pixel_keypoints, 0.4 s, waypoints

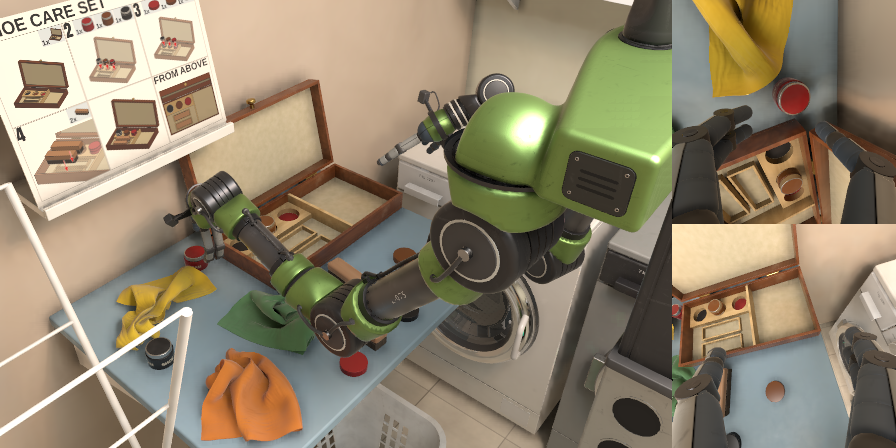R 158 -159 1434, -48 38 79, 75 -30 59, 126, tips 0 -75 146, 12 74 147, -12 74 147. L -286 36 1409, -15 62 77, -48 -73 49, 69, tips 0 44 145, 12 -42 147, -12 -43 146. Base. Camera 1815, -1 -81 -59

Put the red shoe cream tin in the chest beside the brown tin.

R602351500547403500591381500t500500500 L356482536352519531368560523t500500500i500499500m500499500 B500500500
